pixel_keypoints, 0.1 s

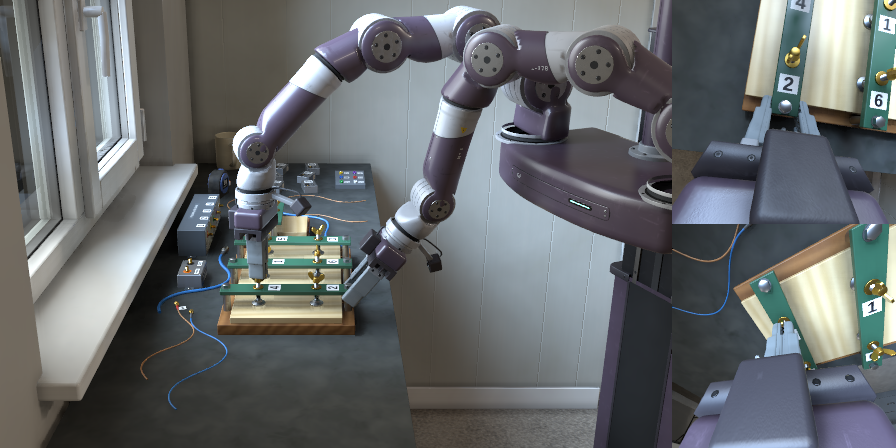R -138 82 1484, 0 94 34, 23 -33 91, 3. L 28 123 1500, -62 74 27, -1 -35 94, 34. Base. Camera 687, 0 -94 -34

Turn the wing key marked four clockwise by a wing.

R420472501416571501427564501 L557527500514597490515604511 B500500500
